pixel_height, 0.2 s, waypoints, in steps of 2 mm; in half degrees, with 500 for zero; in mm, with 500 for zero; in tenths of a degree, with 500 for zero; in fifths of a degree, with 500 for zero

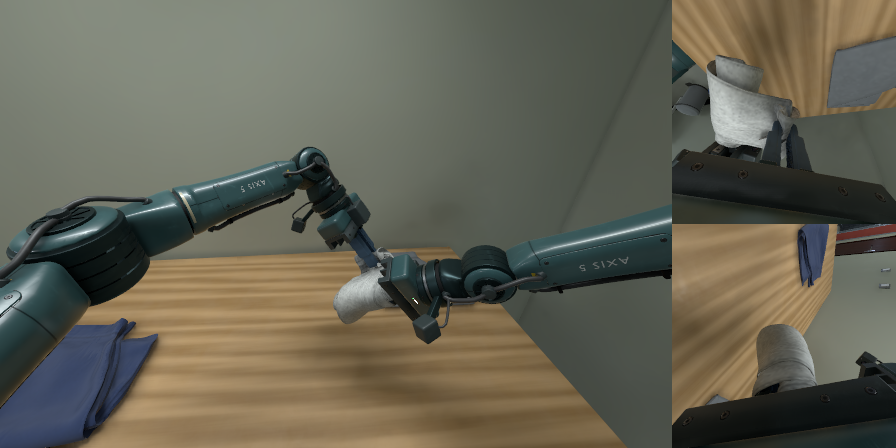R 44 332 346, -76 54 35, -60 -80 -6, 4. L 71 288 408, 58 80 -13, 36 -11 93, 8. Base. Head -5 28. Camera 1350, 0 46 89, 100 0 0

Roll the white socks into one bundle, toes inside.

R360297509512491495496 L373260528499500500497 B500500500
